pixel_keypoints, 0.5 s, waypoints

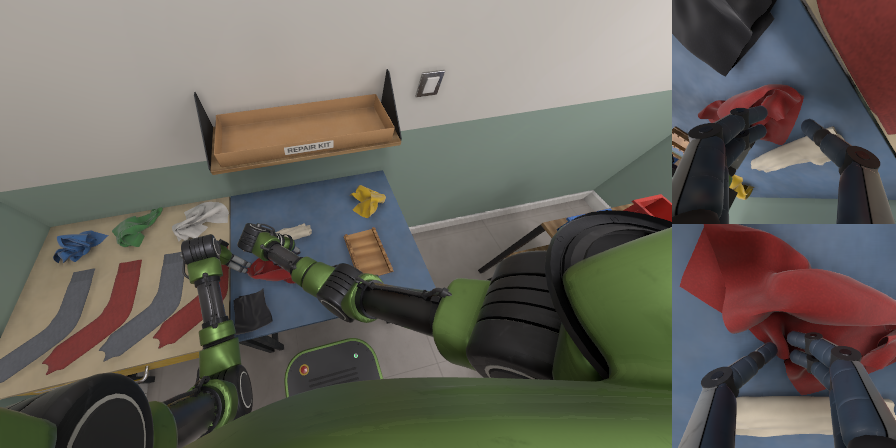R -189 138 938, -1 53 85, -92 32 -22, 12, tips 0 -16 145, 12 12 147, -12 13 146. L -336 139 861, 33 42 84, -80 -35 49, 38, tips 0 28 145, 12 -26 147, -12 -27 147. Base. Camera 1669, 0 -53 -85

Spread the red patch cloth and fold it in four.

R444532502453552500447554502t500507500i500491500m500493501 L380541500399551503411563498t500501500i500500500m500500500 B500499500
